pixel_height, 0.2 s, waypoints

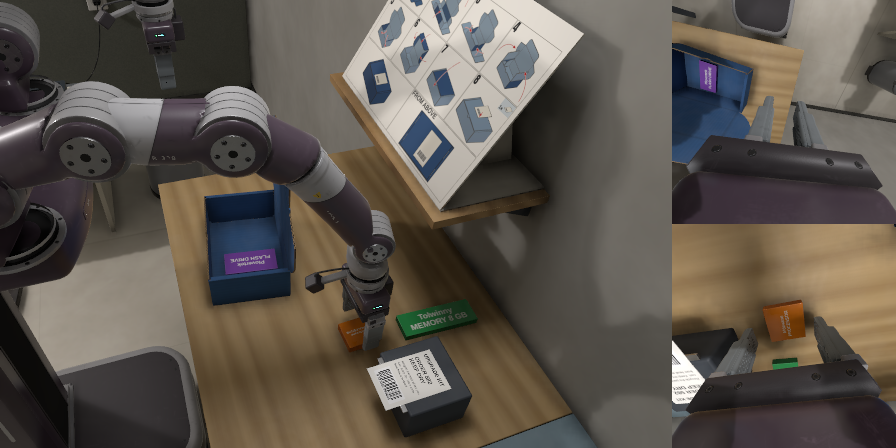R 85 802 576, 1 100 0, -38 0 92, 80. L -306 543 959, 0 100 0, -35 0 94, 30. Base. Camera 846, 4 69 72, 100 -5 0

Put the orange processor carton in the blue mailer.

R359328024500500500500 L165076303 B500500500
